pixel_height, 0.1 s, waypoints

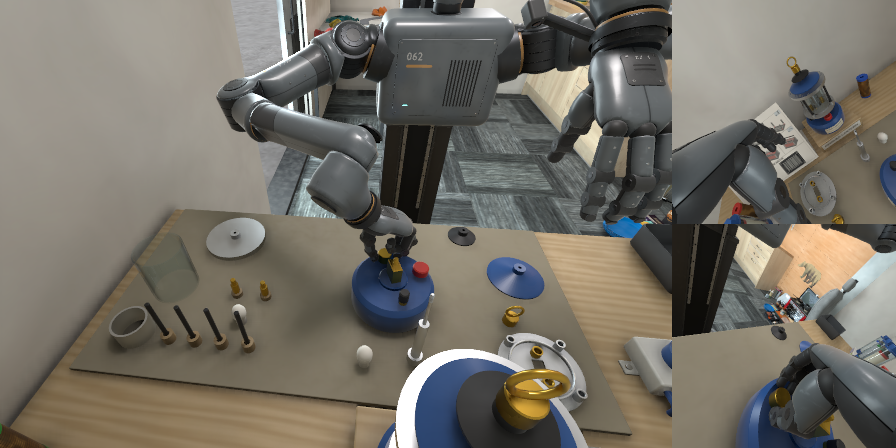R 89 471 448, 0 100 -1, 95 0 32, 27, tips 17 25 123, 26 69 124, 6 68 123, -13 41 59. L 283 222 328, 0 100 0, 8 0 100, 96, tips 17 13 122, 29 -106 123, 6 -107 125, -18 -107 121. Base. Camera 562, -1 66 75, 100 2 0

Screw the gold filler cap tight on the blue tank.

R384251091500477500502t500499501i500501501m500501501r500499504 L577177340 B500500500
